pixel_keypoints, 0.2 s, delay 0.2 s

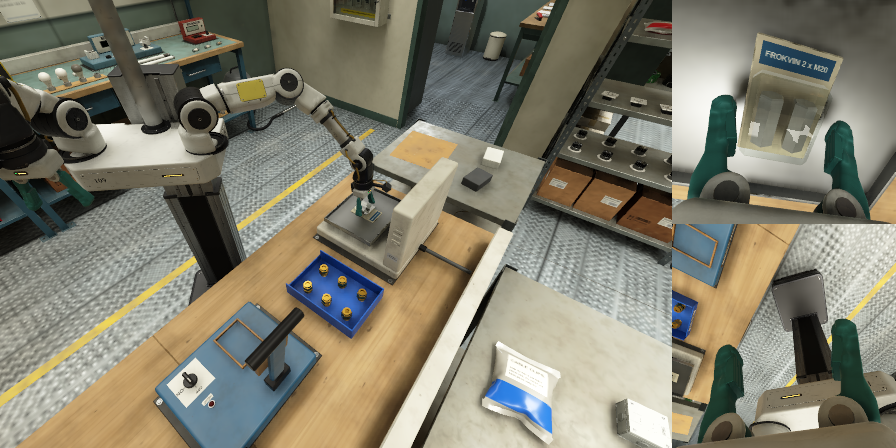R -495 -42 547, -1 70 72, -99 9 -10, 72. L 107 -64 1121, 13 76 64, -60 57 -56, 72. Camera 1727, 1 -70 -72

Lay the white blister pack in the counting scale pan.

R175375500253460500198466500 L524405460519460462534440464
